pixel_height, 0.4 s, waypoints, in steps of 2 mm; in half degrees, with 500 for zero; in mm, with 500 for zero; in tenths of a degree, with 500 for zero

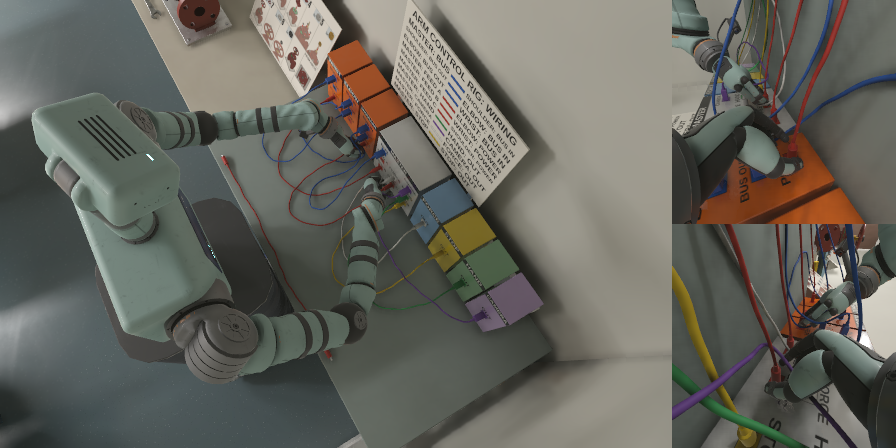R 151 1193 517, 66 66 36, -47 -1 88, 17, tips 13 18 104, 13 60 105, 5 36 61. L 75 1192 649, 61 71 35, -50 0 87, 17, tips 13 -19 104, 12 -59 105, 5 -36 63. Base. Camera 2058, 1 95 32, 100 -1 0

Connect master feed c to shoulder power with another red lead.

R375188445499500500500t500501500i500500500m500501505 L348147446500501500499t500499500i500500500m500500501 B500500500
